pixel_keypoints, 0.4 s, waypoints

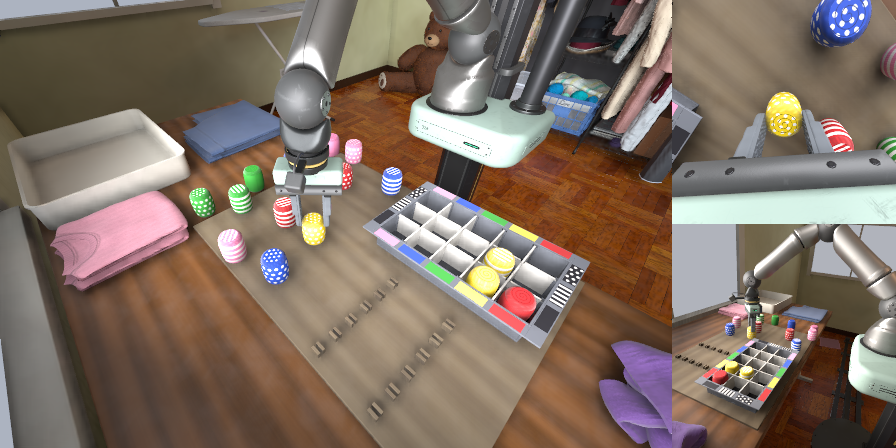R -44 -11 572, 1 73 69, -100 -1 3, 41. Camera 450, -1 -73 -69

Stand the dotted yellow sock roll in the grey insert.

R471380447490470455462469455
